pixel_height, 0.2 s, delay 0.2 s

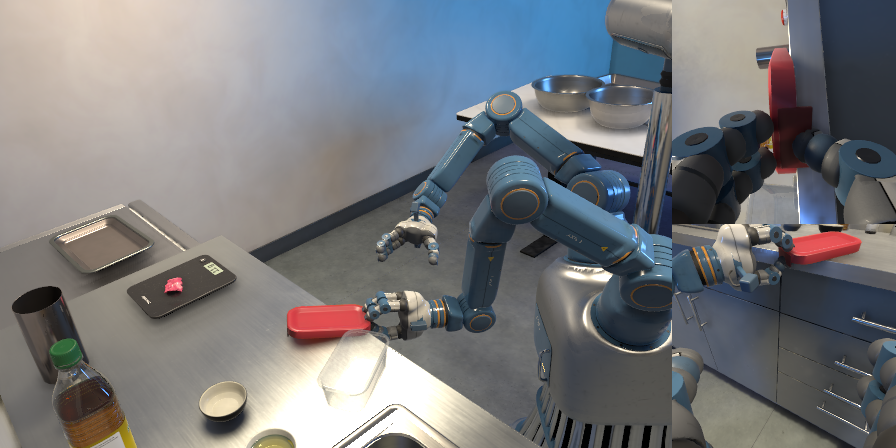R 102 755 1225, -39 26 -88, -92 0 40, 110, tips 0 -67 116, 15 66 117, -15 66 117. L 5 746 967, -99 -9 -11, -8 99 -7, 11, tips 0 18 115, 15 -16 117, -15 -17 117. Camera 751, -5 47 88, 100 10 0

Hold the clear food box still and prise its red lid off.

R407253000500500500499t500500500i500500500m500500500 L373314015500500500489t500490495i500509495m500507496
